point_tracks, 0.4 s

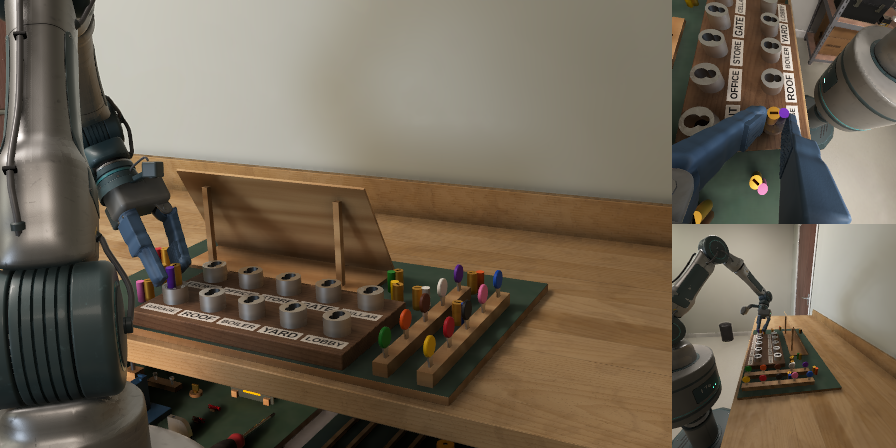R -246 71 1229, 46 85 -24, -73 21 -65, 23. Camera 498, -5 -95 -30
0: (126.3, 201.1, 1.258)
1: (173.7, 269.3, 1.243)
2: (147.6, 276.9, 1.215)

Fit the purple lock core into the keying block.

0: (126.4, 201.1, 1.258)
1: (178.3, 268.0, 1.248)
2: (143.0, 278.3, 1.210)
